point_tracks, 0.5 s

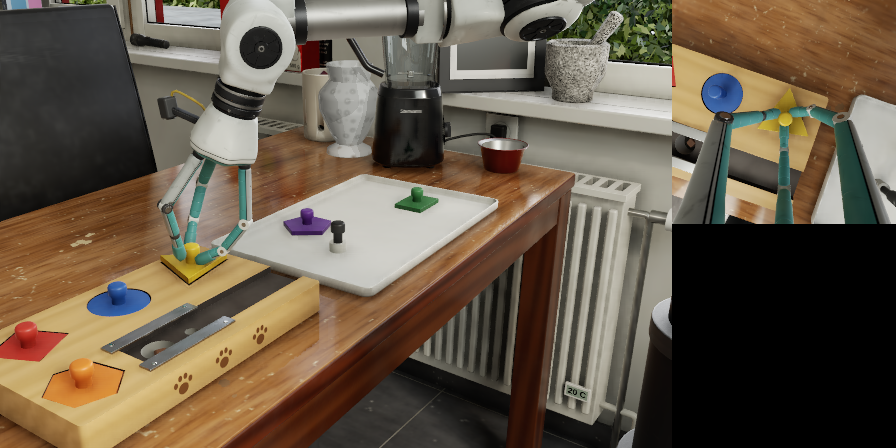R -189 35 935, -34 84 42, 68 -8 73, 16, tips 0 -12 199, 13 8 199, -12 8 199. Base. Camera 430, 0 -94 -35
0: (214.7, 169.5, 0.885)
1: (177.7, 252.0, 0.922)
2: (200.4, 248.9, 0.948)
3: (0.000, -0.012, 0.199)
4: (0.013, 0.008, 0.199)
5: (-0.012, 0.008, 0.199)
base: (0.000, 0.000, 0.000)

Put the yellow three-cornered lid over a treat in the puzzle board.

0: (215.0, 178.0, 0.889)
1: (183.2, 259.0, 0.931)
2: (195.9, 257.2, 0.946)
3: (0.000, -0.003, 0.196)
4: (-0.003, 0.000, 0.192)
5: (0.002, 0.002, 0.194)
